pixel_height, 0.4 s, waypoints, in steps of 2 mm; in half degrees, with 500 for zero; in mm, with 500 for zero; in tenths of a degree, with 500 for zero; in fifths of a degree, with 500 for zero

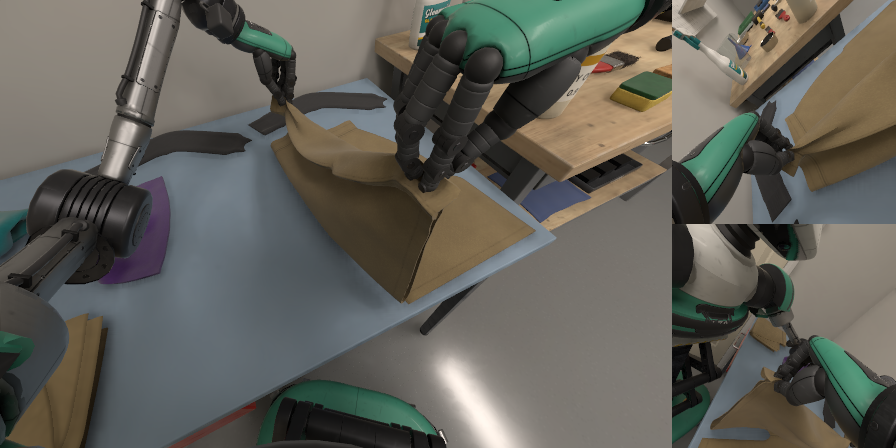R 69 145 153, -35 93 -12, -88 -37 -29, 0, tips 14 35 124, 21 48 125, 4 51 127, -13 47 121, -28 49 110. L -120 267 511, -3 100 5, -87 0 -49, 0, tips 18 -43 124, 22 -56 127, 4 -48 126, -12 -47 122, -27 -48 110. Base. Head 12 42. Camera 1206, -4 81 58, 100 4 0

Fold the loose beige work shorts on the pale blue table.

R430172530499498501500t508545474i496476487m501485491r500500500l500501500 L282097470t503459474i497530485m501512492r500499500l500499500 B500500500 E500500
